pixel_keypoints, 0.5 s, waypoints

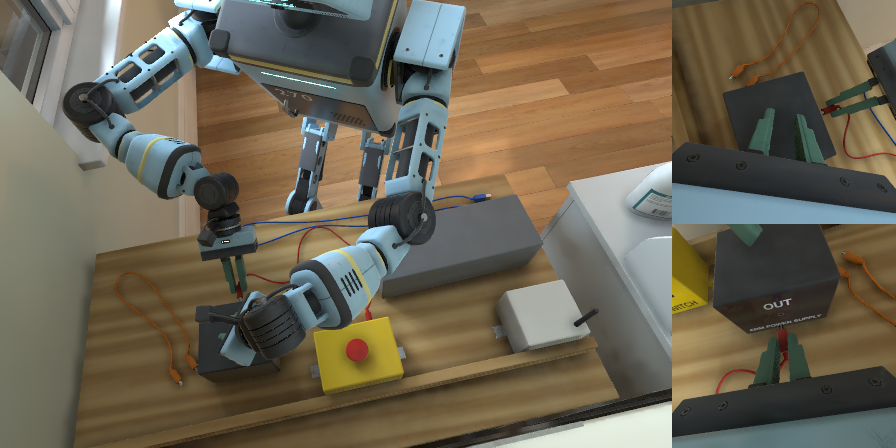R -209 133 885, 15 96 23, -99 16 -3, 12. L -196 195 767, -52 23 82, 37 -81 46, 25. Base. Camera 869, -6 -51 -86

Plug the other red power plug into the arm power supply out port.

R389515496406594495397597496 L419660535402644530391677531 B500500500
